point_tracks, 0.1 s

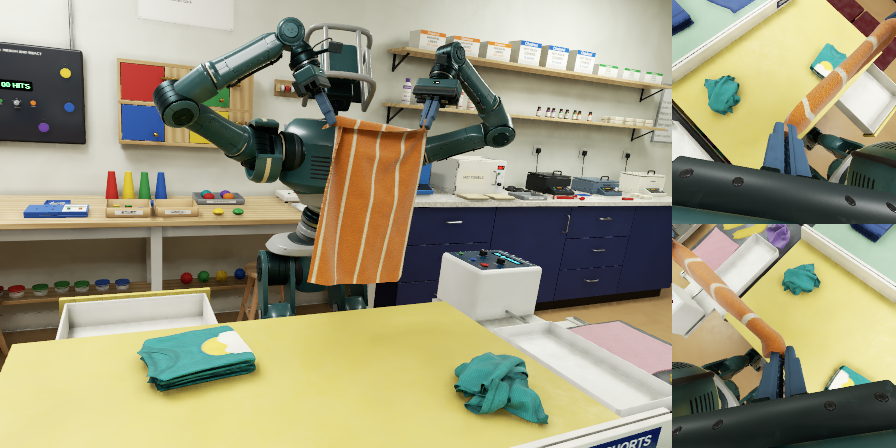R -10 -240 1112, 44 89 11, -20 21 -96, 4. L 224 -250 1210, -35 90 -25, -84 -19 51, 3. Base. Camera 1368, 8 -97 -23
0: (307.4, 70.0, 1.099)
1: (331.8, 118.4, 1.124)
2: (329.6, 118.4, 1.100)
10: (439.2, 83.0, 1.240)
11: (420.6, 122.4, 1.216)
12: (429.1, 123.1, 1.204)
base: (0.000, 0.000, 0.000)

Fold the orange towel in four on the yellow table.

0: (306.8, 70.0, 1.098)
1: (330.9, 118.6, 1.120)
2: (328.9, 118.6, 1.099)
10: (439.8, 83.0, 1.240)
11: (422.0, 122.8, 1.216)
12: (429.6, 123.4, 1.205)
